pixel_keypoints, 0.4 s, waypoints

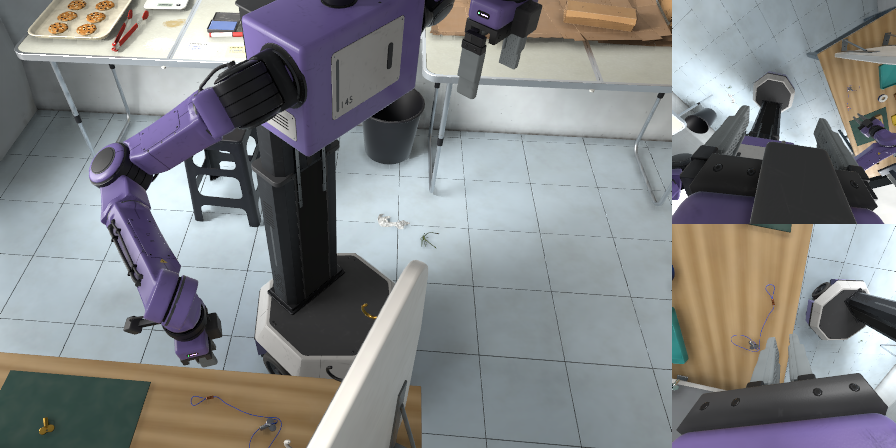R -232 235 1021, 8 58 81, -22 -78 59, 17. L 222 -220 819, 1 66 75, -71 53 -46, 94. Camera 1077, -1 -66 -75

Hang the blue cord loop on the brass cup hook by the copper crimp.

R353692579370749566371723566 L669154500
